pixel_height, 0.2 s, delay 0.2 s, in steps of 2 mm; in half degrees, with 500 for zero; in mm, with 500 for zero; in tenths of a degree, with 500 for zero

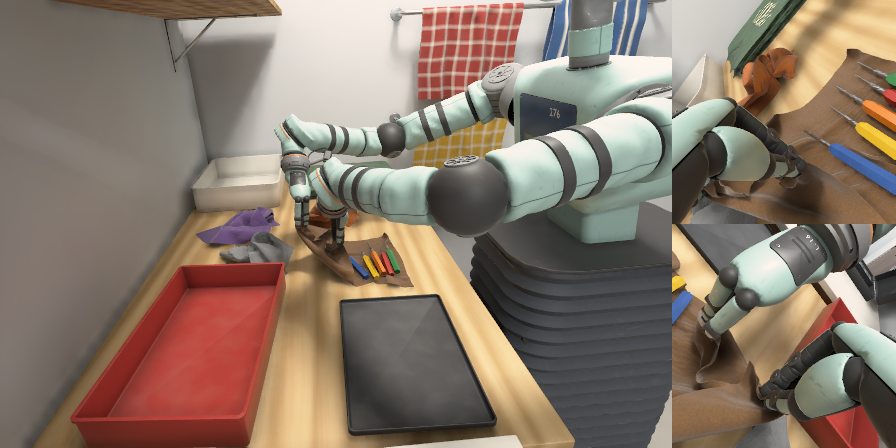R -92 366 791, -5 100 -1, 9 -1 -100, 0, tips 10 33 105, 18 39 104, 3 42 106. L -12 400 765, -1 100 5, 9 5 -99, 0, tips 12 -40 104, 18 -39 104, 4 -42 106. Base. Camera 1258, -2 43 90, 100 5 0

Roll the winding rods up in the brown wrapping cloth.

R306217449500500499500t506528486i497484491m502489494 L334235441500498500500t505473485i497518490m500511493 B500500500
